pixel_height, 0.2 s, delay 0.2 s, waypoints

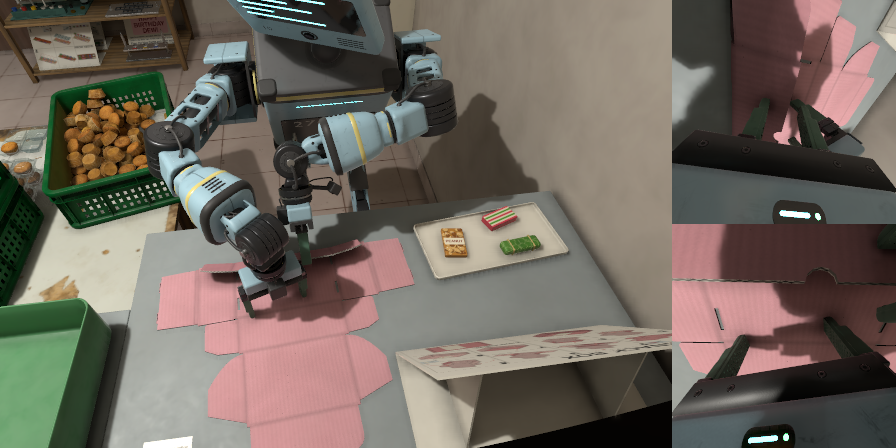R -142 793 463, 0 100 -1, 91 0 42, 104. L -84 751 552, 9 85 -52, 16 -53 -84, 40. Base. Camera 808, -2 76 65, 100 2 0

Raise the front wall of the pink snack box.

R277302004501498504501 L306247067517500503499 B500500500
